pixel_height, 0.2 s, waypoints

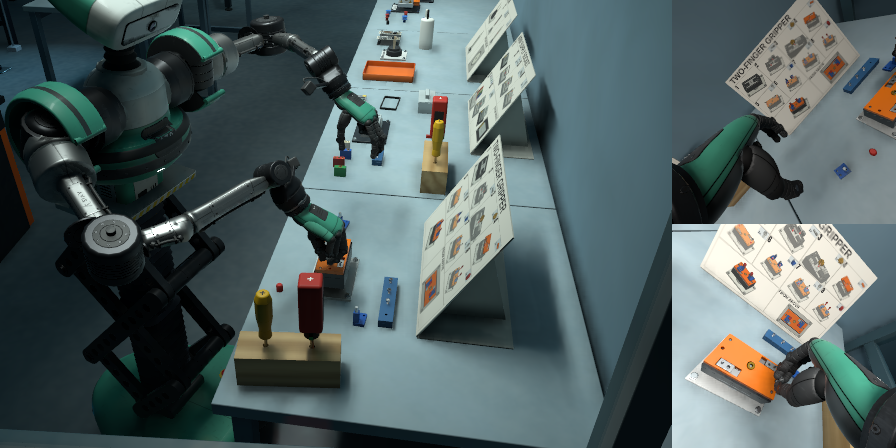R -17 784 1056, 0 100 1, 99 0 -16, 1, tips 15 39 124, 23 54 125, 7 57 126, -10 41 61, -21 37 55. L 57 679 1350, 1 100 -1, -90 1 44, 70, tips 15 -4 124, 24 -90 125, 6 -89 125, -10 -40 66, -21 -39 59. Base. Camera 883, 0 55 83, 100 0 0

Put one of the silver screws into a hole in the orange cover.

R326257096500500500499t500503499i499499499m500498499r500500501l500500500 L357148205500500500501t500500500i500500500m500500500r500500500l500500499 B500500500
